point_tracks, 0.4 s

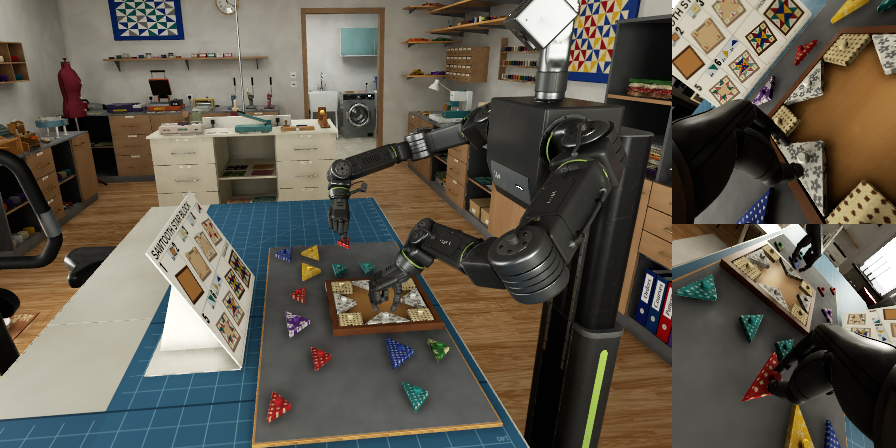R 24 40 1438, 1 94 34, 0 34 -94, 4, tips 13 26 105, 14 48 106, 5 38 54, -9 35 49, -18 34 44. L 108 189 1083, 1 94 33, 100 2 -9, 16, tips 12 -17 105, 13 -55 106, 5 -37 56, -8 -35 50, -18 -35 45. Base. Camera 597, -2 -94 -33
0: (342.8, 198.4, 1.397)
1: (343.0, 234.8, 1.449)
2: (343.1, 237.8, 1.427)
3: (0.013, 0.026, 0.105)
4: (0.014, 0.048, 0.106)
5: (0.005, 0.038, 0.054)
6: (-0.009, 0.035, 0.049)
7: (-0.018, 0.034, 0.044)
10: (383.6, 257.7, 1.044)
11: (390.3, 306.4, 1.082)
12: (374.3, 305.7, 1.085)
13: (0.012, -0.017, 0.105)
14: (0.013, -0.055, 0.106)
15: (0.005, -0.037, 0.056)
16: (-0.008, -0.035, 0.050)
17: (-0.018, -0.035, 0.045)
base: (0.000, 0.000, 0.000)

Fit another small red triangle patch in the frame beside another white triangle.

0: (359.5, 204.3, 1.322)
1: (359.9, 243.0, 1.371)
2: (358.9, 245.6, 1.353)
3: (0.014, 0.035, 0.102)
4: (0.016, 0.038, 0.102)
10: (362.2, 262.9, 0.975)
11: (372.1, 314.6, 1.014)
12: (351.5, 314.2, 1.016)
13: (0.012, -0.014, 0.104)
14: (0.013, -0.065, 0.105)
15: (0.005, -0.037, 0.062)
16: (-0.008, -0.034, 0.054)
17: (-0.018, -0.034, 0.048)
